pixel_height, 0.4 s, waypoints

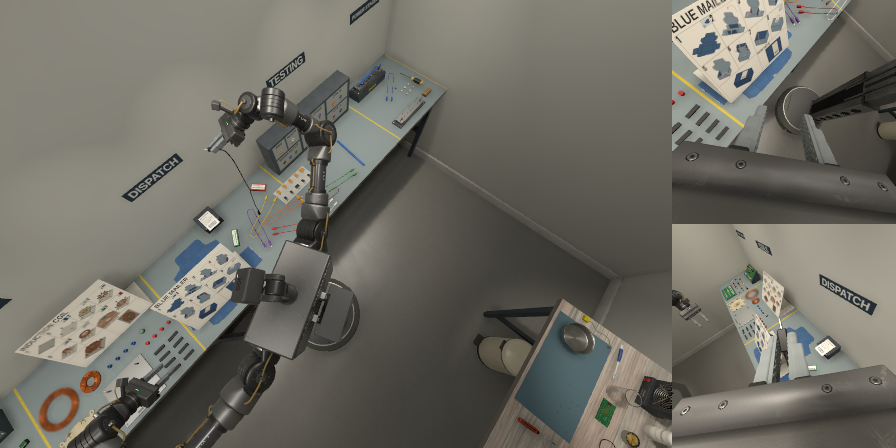R -446 757 581, -78 48 -40, -42 8 90, 11. L -665 1101 -170, 26 76 60, 96 -13 -25, 44. Base. Camera 1512, -2 94 35, 100 2 0

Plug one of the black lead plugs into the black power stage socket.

R212148751502496500490 L165369411500500500499 B500500501
